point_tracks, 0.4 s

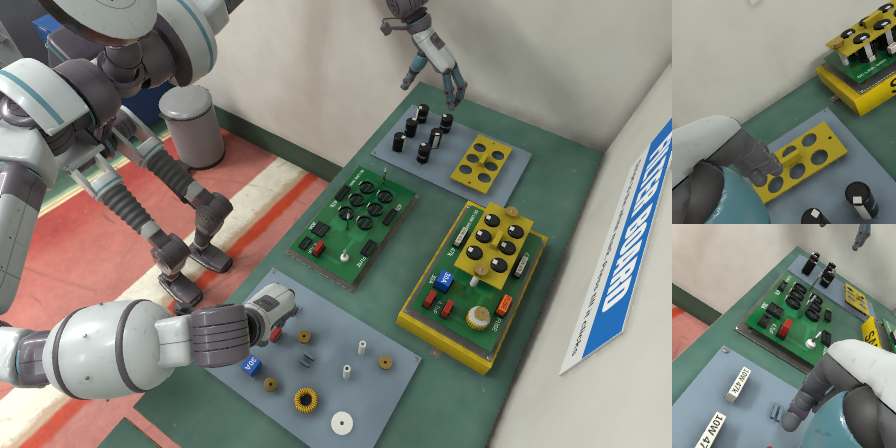R -127 210 896, -2 59 81, 58 -65 49, 29, tips 21 24 153, 22 92 155, 9 54 92. L 252 -353 1181, -2 59 81, -84 -45 31, 119, tips 21 14 152, 30 -130 154, 6 -130 154. Base. Camera 1721, 2 -58 -81
0: (266.9, 299.2, 0.799)
1: (265.3, 334.2, 0.884)
2: (280.7, 316.2, 0.908)
3: (0.021, 0.024, 0.153)
4: (0.022, 0.092, 0.155)
5: (0.009, 0.054, 0.092)
10: (437.2, 52.8, 1.085)
11: (405.2, 83.8, 1.203)
12: (451.6, 102.1, 1.160)
13: (0.021, 0.014, 0.152)
14: (0.030, -0.130, 0.154)
15: (0.006, -0.130, 0.154)
base: (0.000, 0.000, 0.000)

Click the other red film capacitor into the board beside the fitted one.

0: (268.3, 305.6, 0.819)
1: (268.1, 337.6, 0.907)
2: (280.2, 323.2, 0.926)
3: (0.021, 0.031, 0.153)
4: (0.022, 0.085, 0.155)
5: (0.009, 0.054, 0.093)
10: (437.2, 52.8, 1.085)
11: (405.2, 83.9, 1.203)
12: (451.6, 102.2, 1.160)
